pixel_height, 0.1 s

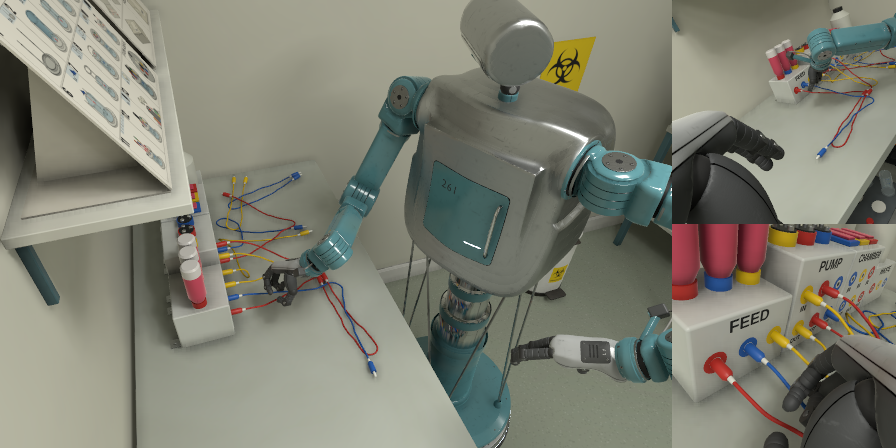R -154 900 795, -34 87 -35, -66 3 75, 12, tips 17 28 106, 18 66 108, 7 44 73. L 374 727 497, -9 92 37, 98 15 -15, 96, tips 15 12 123, 21 -106 124, 4 -106 125. Base. Camera 978, 0 64 77, 100 0 0

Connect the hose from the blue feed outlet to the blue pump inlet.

R297309077500469502499t500500500i500500500m500499501 L549361250 B500500500
